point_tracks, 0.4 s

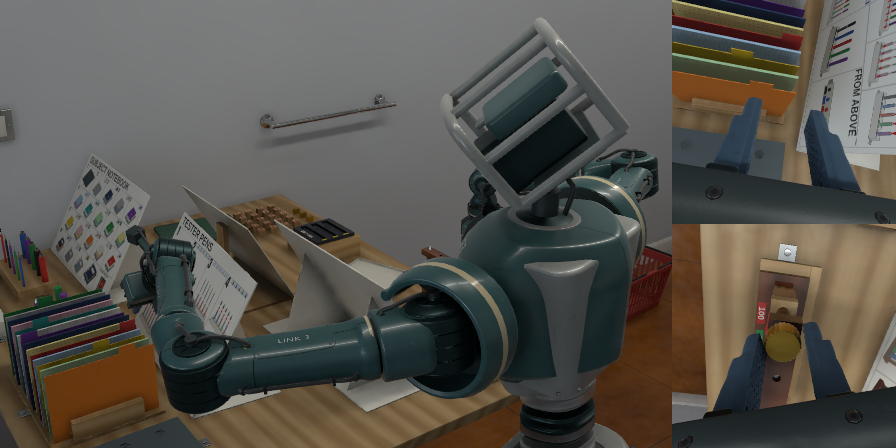R 319 99 1874, 1 93 38, -57 32 -76, 31. L -334 140 1503, -36 41 84, 85 -21 48, 35. Base. Camera 994, -1 -92 -38
0: (482.2, 217.4, 1.829)
1: (484.2, 263.8, 1.893)
2: (474.2, 271.9, 1.855)
10: (159.8, 277.7, 1.402)
11: (161.5, 298.1, 1.516)
12: (131.9, 306.0, 1.490)
base: (0.000, 0.000, 0.000)

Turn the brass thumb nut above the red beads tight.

0: (482.4, 217.6, 1.828)
1: (474.7, 263.2, 1.897)
2: (483.8, 272.7, 1.851)
10: (159.7, 277.8, 1.403)
11: (161.4, 298.2, 1.516)
12: (131.8, 306.1, 1.490)
